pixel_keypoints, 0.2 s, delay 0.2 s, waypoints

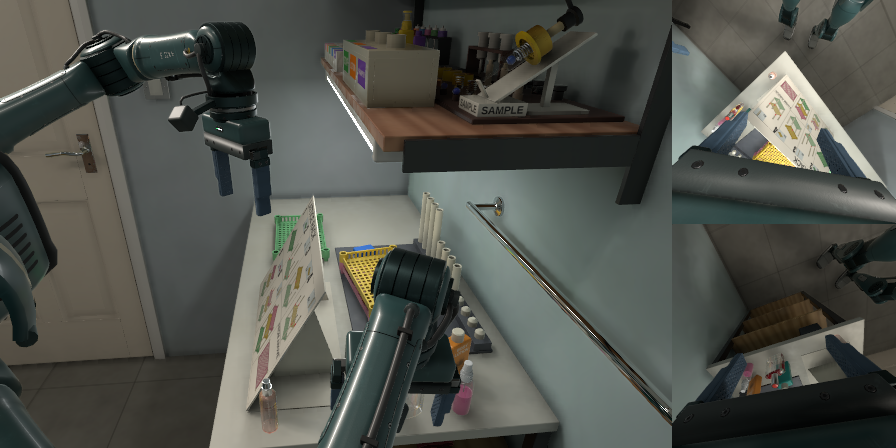R 63 228 516, -4 82 57, -100 -3 -2, 110. L -140 -42 645, 1 90 43, -67 -31 67, 97. Base. Camera 670, 0 -90 -44

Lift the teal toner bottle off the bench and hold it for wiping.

R563683499592841419514725576 L395383531390489500431501558 B500500500
